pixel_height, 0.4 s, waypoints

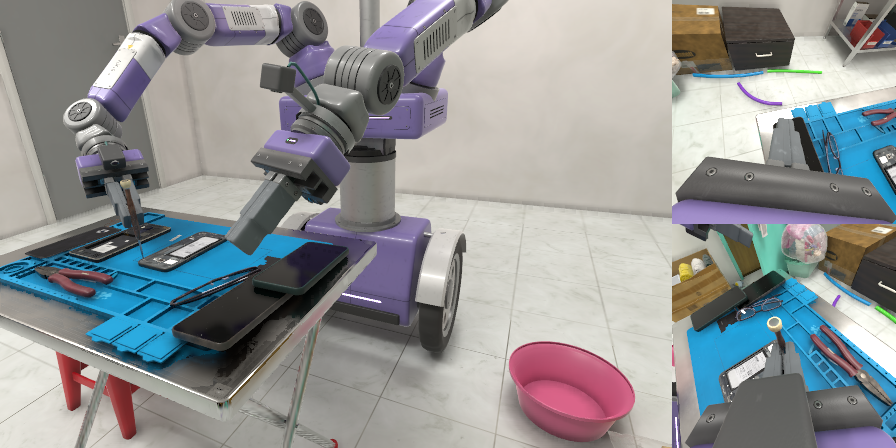R -322 191 578, 50 55 -67, -80 0 -60, 7. L -99 151 373, -58 64 -50, -65 0 76, 0. Camera 272, -1 35 94, 100 4 0

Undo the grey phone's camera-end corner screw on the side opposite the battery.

R134214081500537500493 L243237121500500500501
